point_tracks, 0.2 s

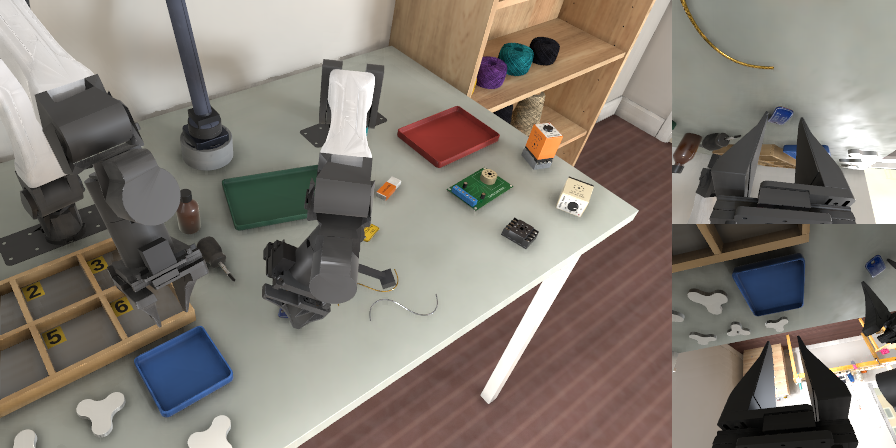R -210 109 696, 29 89 36, 77 -44 46, 34. L -56 134 846, -55 61 57, 7 72 -70, 40. Camera 710, 8 -70 -71
0: (127.9, 225.4, 0.654)
1: (148.4, 321.1, 0.684)
2: (187.6, 299.2, 0.709)
10: (342.4, 266.9, 0.777)
11: (298.7, 327.7, 0.825)
12: (297.9, 295.1, 0.867)

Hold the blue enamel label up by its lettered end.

0: (127.7, 225.5, 0.654)
1: (148.3, 321.1, 0.684)
2: (187.5, 299.2, 0.709)
10: (342.4, 267.3, 0.777)
11: (298.5, 322.1, 0.831)
12: (297.9, 301.3, 0.858)
